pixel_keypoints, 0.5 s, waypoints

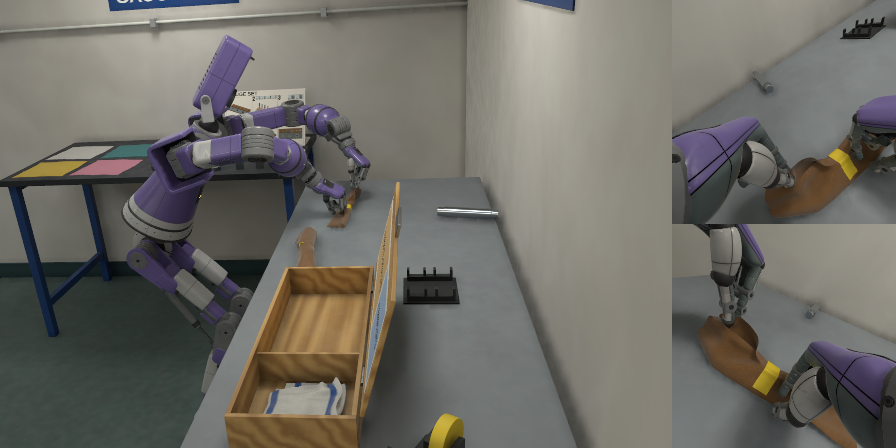R 4 -45 2164, 13 83 55, 98 -2 -20, 2, tips 15 34 124, 16 59 125, 6 43 75, -10 40 66. L 69 -142 2242, -15 96 24, -90 -23 37, 0, tips 15 -40 126, 16 -53 126, 6 -45 63, -11 -43 56. Base. Camera 1628, -6 -93 -37

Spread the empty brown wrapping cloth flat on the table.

R494435501497480500500479501t500505500i501492500m500500500r500500500 L523392500t504463482i507535481m500500500r500500500 B500500500
